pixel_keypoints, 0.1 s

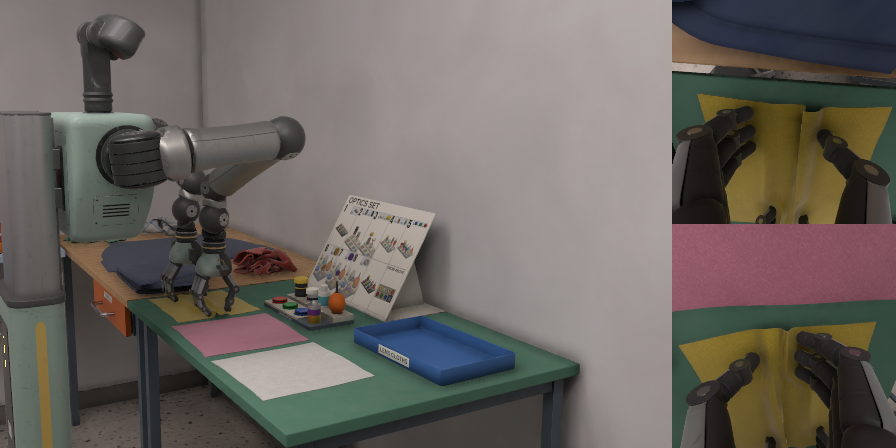R -315 215 1993, -2 99 16, -87 6 -50, 39, tips 0 -37 145, 23 23 146, 0 19 146, -23 19 147. L -413 191 2141, -2 99 16, 87 -6 49, 71, tips 0 48 145, 23 -42 147, 0 -41 147, -23 -41 147. Base. Camera 566, 0 -99 -17

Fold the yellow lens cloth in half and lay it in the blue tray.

R378556500388621499368625501t500501500i500495500m500495500r500495500 L351539501365599499339604503t500500500i500505500m500504500r500505500 B500500500
